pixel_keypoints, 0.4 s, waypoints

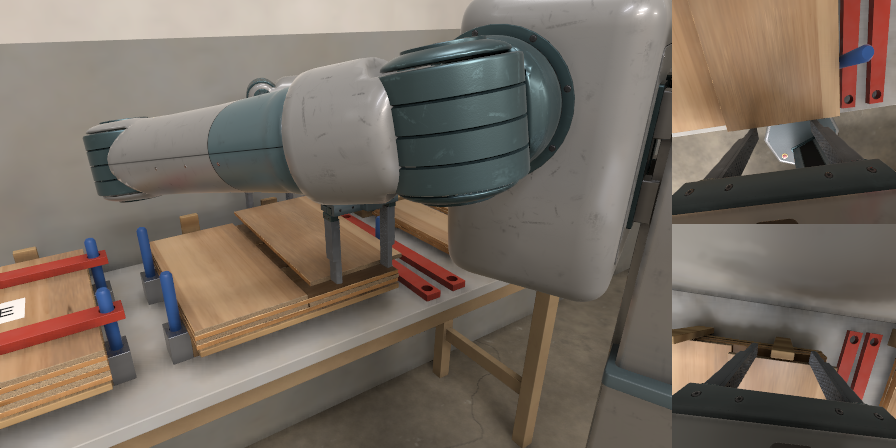R -166 -59 1167, 1 91 42, 86 -22 46, 96. L 47 78 837, 5 93 37, 86 -23 46, 97. Base. Camera 524, -2 -92 -39

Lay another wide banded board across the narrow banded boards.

R430411508414486507453473504 L520486518546564518495589522 B500500500
